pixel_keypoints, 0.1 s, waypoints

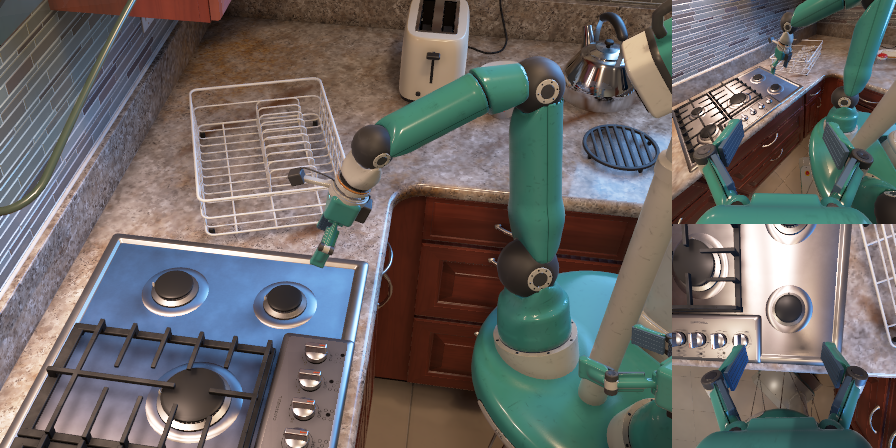R -29 39 1401, -38 70 60, 10 -61 78, 90. L 337 155 967, -60 -23 77, 80 -28 53, 96. Camera 2058, 0 -74 -68

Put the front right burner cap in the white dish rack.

R489493528461590529468530526 L856741500
